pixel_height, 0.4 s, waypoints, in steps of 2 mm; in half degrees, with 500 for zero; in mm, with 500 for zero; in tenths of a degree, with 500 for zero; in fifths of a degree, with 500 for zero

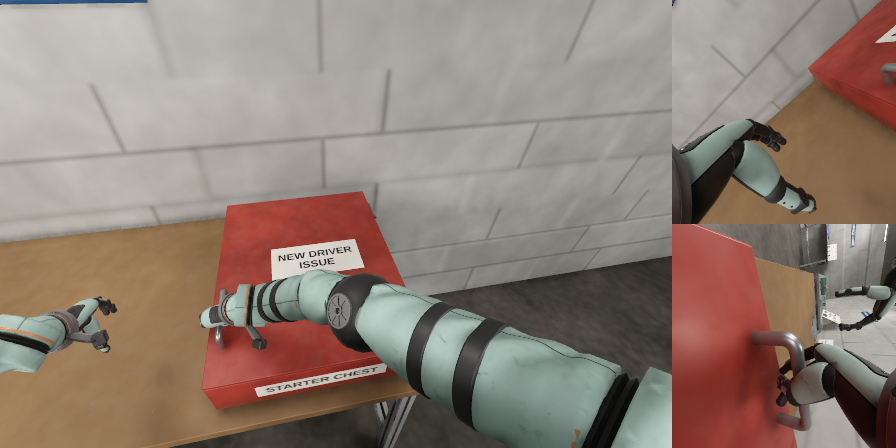R -269 640 404, -10 82 57, -98 1 -20, 0, tips 15 49 97, 16 71 105, 4 29 98. L -462 559 328, 0 99 14, 35 13 -93, 71, tips 12 3 105, 18 -81 105, 3 -81 105. Base. Head -11 40. Camera 1571, 0 65 76, 100 0 0

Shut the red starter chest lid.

R222317466499501498500t499493502i500505500m500508502 L107327506499501500501t500500500i500500500m500500500 B500500500
